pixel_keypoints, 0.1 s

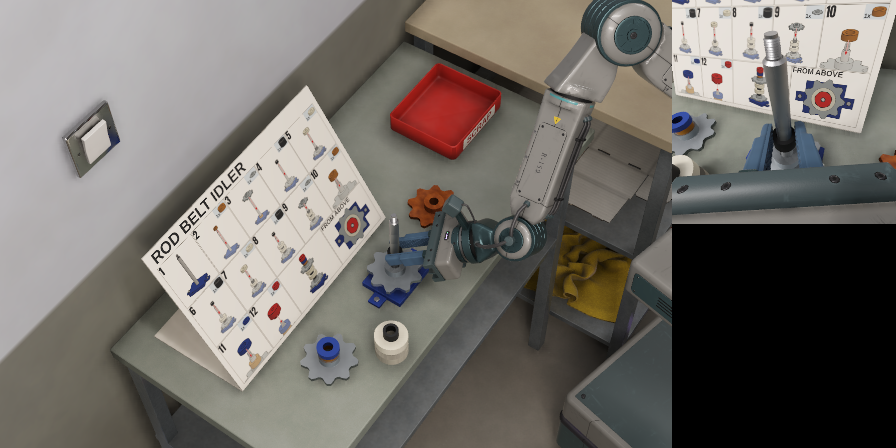R 100 46 1878, -85 12 52, 24 -79 57, 23. Camera 1621, -6 -60 -80

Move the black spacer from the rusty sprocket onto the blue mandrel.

R623538508557562509561535507
